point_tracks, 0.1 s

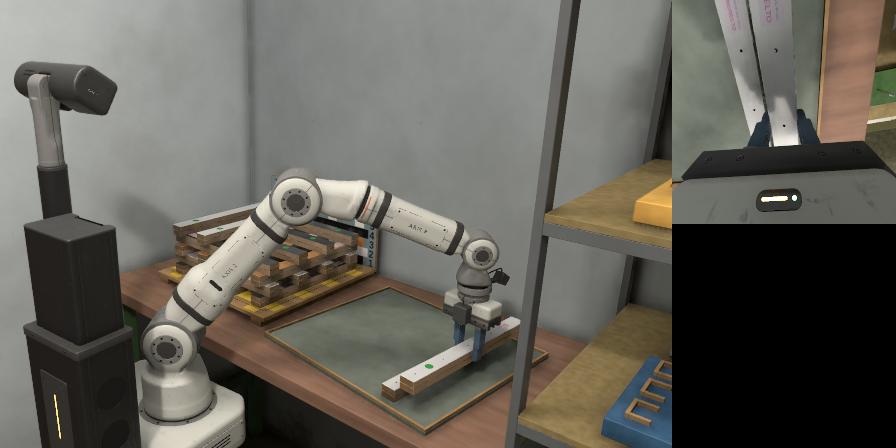R 275 264 1269, -3 96 29, 68 23 -70, 34. Base. Camera 694, 2 -95 -30
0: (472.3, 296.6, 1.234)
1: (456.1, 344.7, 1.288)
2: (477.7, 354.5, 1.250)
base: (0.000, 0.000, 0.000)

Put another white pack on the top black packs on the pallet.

0: (460.2, 278.1, 1.248)
1: (451.1, 329.0, 1.291)
2: (459.3, 332.6, 1.277)
